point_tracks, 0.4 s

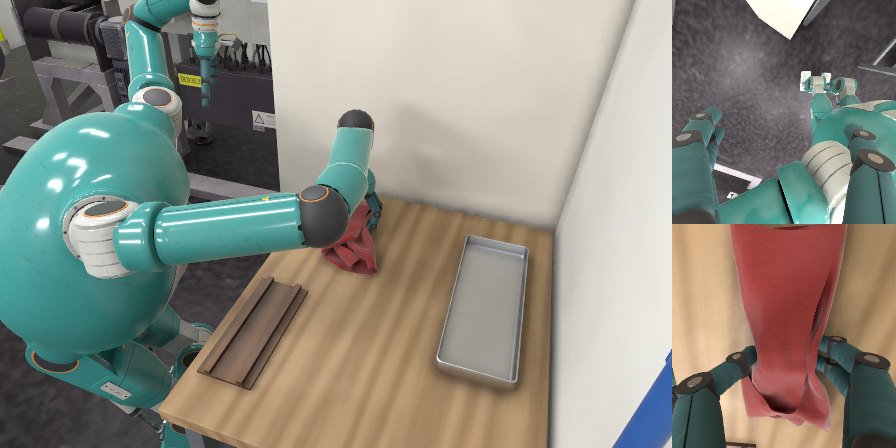R 39 -2 1128, 0 80 60, 99 9 -12, 50, tips 0 -35 145, 12 33 146, -12 32 146. L -316 -331 1237, -11 81 58, 14 59 -80, 126, tips 0 75 145, 12 -74 147, -12 -74 147. Base. Camera 1583, 1 -80 -60
0: (353.5, 176.5, 1.056)
1: (336.8, 220.7, 1.132)
2: (367.8, 223.5, 1.124)
3: (0.000, -0.035, 0.145)
4: (0.012, 0.033, 0.146)
5: (-0.012, 0.032, 0.146)
10: (205.1, 39.5, 1.168)
11: (204.9, 100.8, 1.179)
12: (208.7, 78.4, 1.295)
13: (0.000, 0.075, 0.145)
14: (0.012, -0.074, 0.147)
15: (-0.012, -0.074, 0.147)
base: (0.000, 0.000, 0.000)

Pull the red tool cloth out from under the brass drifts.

0: (352.2, 177.6, 1.058)
1: (338.4, 221.9, 1.133)
2: (363.1, 224.2, 1.127)
3: (0.000, -0.031, 0.144)
4: (0.012, 0.026, 0.146)
5: (-0.012, 0.026, 0.146)
10: (205.3, 39.5, 1.167)
11: (205.0, 100.7, 1.179)
12: (208.8, 78.4, 1.295)
